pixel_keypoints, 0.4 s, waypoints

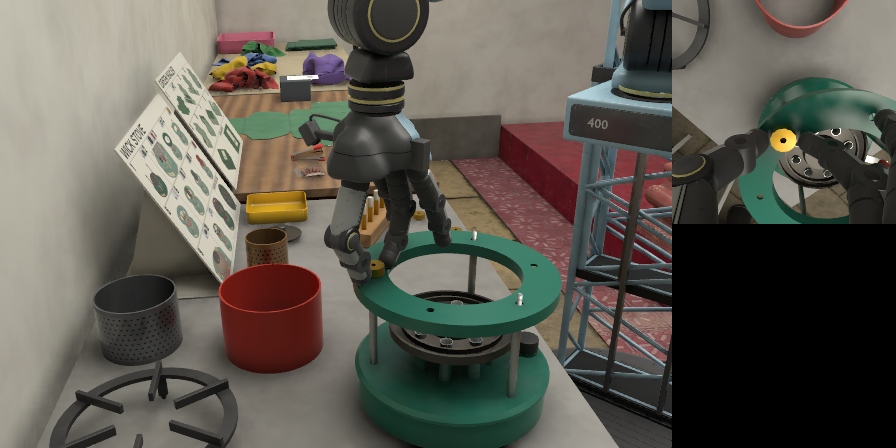R 46 39 766, 2 92 39, 63 -31 71, 29, tips 0 -27 176, 30 96 175, 0 25 178, -30 103 173. Base. Camera 540, -3 -92 -39

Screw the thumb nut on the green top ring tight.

R538398499525559493550532504t500497500i500526483m500504500r500521485 B500500500
